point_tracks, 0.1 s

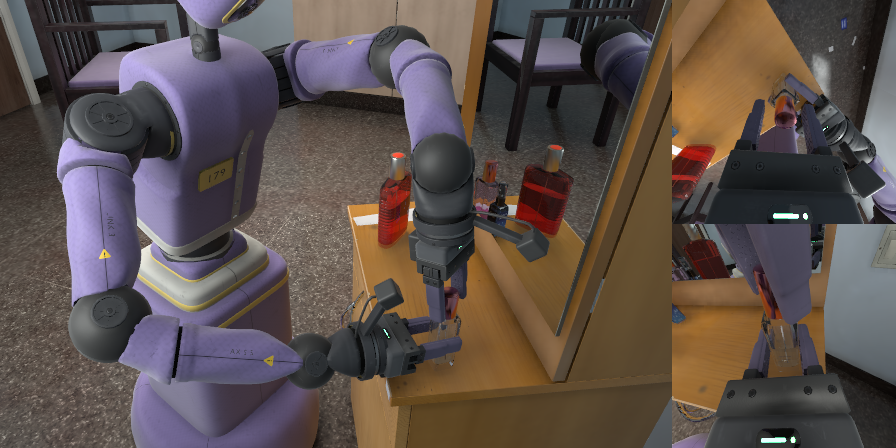R 138 140 649, 95 -11 31, 32 52 -79, 30. L 137 92 619, 14 88 46, -63 43 -64, 43. Camera 1134, -1 -83 -56
0: (355.0, 350.4, 0.612)
1: (433.3, 319.6, 0.669)
2: (452.4, 346.9, 0.629)
10: (443.2, 210.8, 0.564)
11: (434.2, 312.5, 0.599)
12: (459.5, 285.3, 0.639)

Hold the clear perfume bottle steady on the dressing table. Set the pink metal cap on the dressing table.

0: (354.9, 350.4, 0.612)
1: (438.7, 327.3, 0.657)
2: (446.5, 338.5, 0.641)
10: (443.3, 211.3, 0.564)
11: (441.3, 305.5, 0.609)
12: (453.4, 292.4, 0.628)
